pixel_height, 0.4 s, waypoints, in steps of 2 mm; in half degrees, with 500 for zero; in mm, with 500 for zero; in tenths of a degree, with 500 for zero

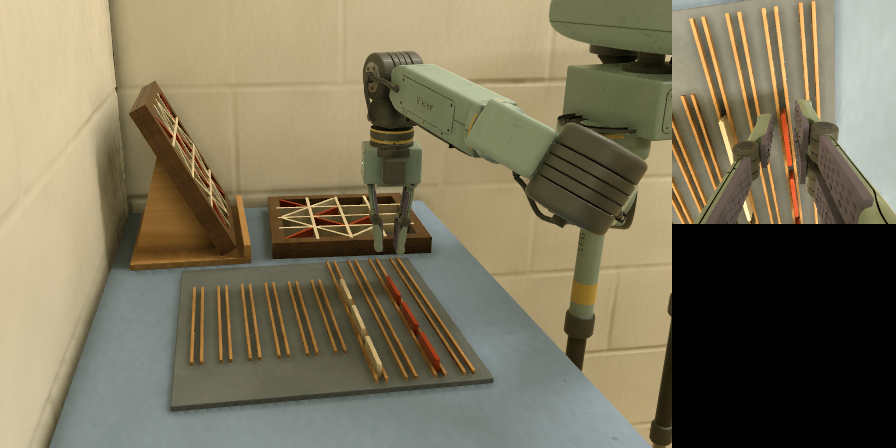R 82 377 1038, 0 100 0, 100 0 4, 18. Base. Camera 1281, 0 32 95, 100 0 0

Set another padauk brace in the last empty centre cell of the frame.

R393263440499486500500 B500500500
